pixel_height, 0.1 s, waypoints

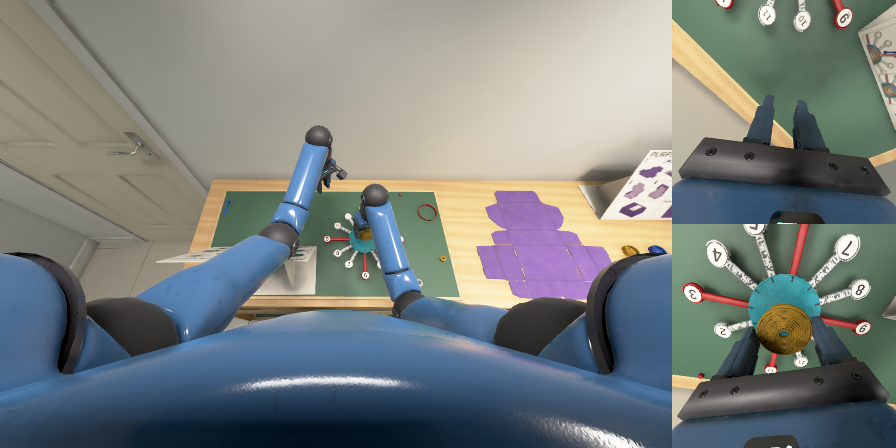R 113 754 374, 1 100 0, -93 1 -38, 69. L -50 680 524, 0 100 0, -75 0 -66, 28. Base. Head 0 62. Camera 871, 0 88 47, 100 0 0

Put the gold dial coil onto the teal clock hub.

R364232095500500500490 L322186192 B500500500 E497499
